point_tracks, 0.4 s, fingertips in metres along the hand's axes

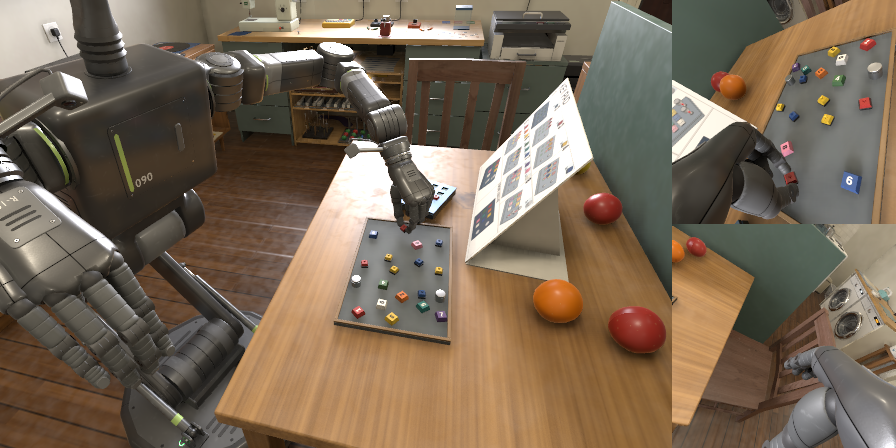R -198 88 349, 4 80 60, 87 27 -42, 96, tips 15 -12 123, 21 106 124, 4 106 125, -13 107 122, -28 104 102. L 153 2 871, 2 80 59, -53 -50 69, 3, tips 15 -34 124, 16 -61 125, 7 -43 72, -10 -41 64, -21 -39 58. Camera 560, -4 -80 -60
0: (47.9, 211.4, 0.277)
1: (73.3, 298.8, 0.373)
2: (155.9, 348.4, 0.325)
3 thumb: (0.015, -0.012, 0.123)
4 index: (0.021, 0.106, 0.124)
5 middle: (0.004, 0.106, 0.125)
6 ring: (-0.013, 0.107, 0.122)
7 little: (-0.028, 0.104, 0.102)
10: (409.1, 176.4, 0.800)
11: (400.5, 221.2, 0.879)
12: (407.4, 226.4, 0.863)
13 thumb: (0.015, -0.034, 0.124)
14 index: (0.016, -0.061, 0.125)
15 middle: (0.007, -0.043, 0.072)
16 ring: (-0.010, -0.041, 0.064)
17 little: (-0.021, -0.039, 0.058)

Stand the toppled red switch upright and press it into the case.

0: (47.6, 211.0, 0.277)
1: (73.3, 298.5, 0.373)
2: (156.0, 348.1, 0.325)
10: (429.3, 175.2, 0.832)
11: (402.3, 221.9, 0.880)
12: (408.4, 226.6, 0.866)
13 thumb: (0.015, -0.036, 0.125)
14 index: (0.016, -0.059, 0.125)
17 little: (-0.021, -0.039, 0.057)
